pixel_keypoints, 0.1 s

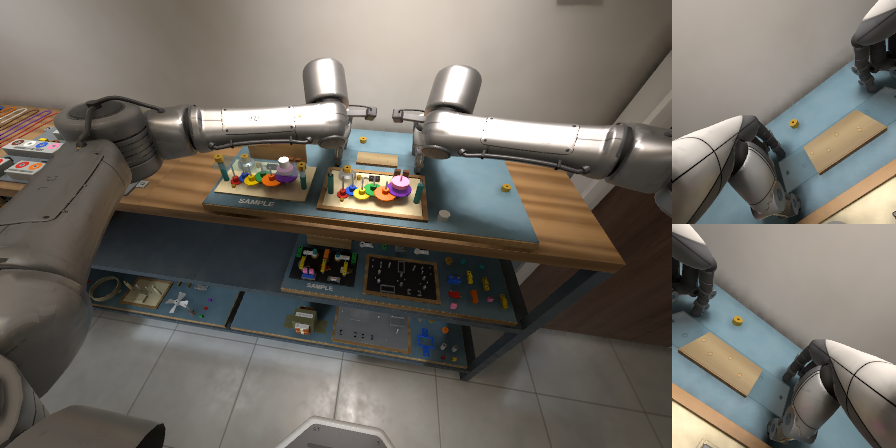R 200 -163 691, 1 66 75, 16 -74 65, 37, tips 13 14 134, 16 87 136, 7 47 80, -11 44 72. L 15 -185 712, 0 66 75, -17 74 -65, 37, tips 13 -14 134, 16 -87 136, 7 -47 81, -11 -44 71. Base. Camera 1296, 0 -68 -74

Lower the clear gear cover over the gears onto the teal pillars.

R590333500579411504578393497t500501500i500499500m500500499r500500500 L506324500503401504506384497t500498500i500501500m500500499r500500500 B500500500
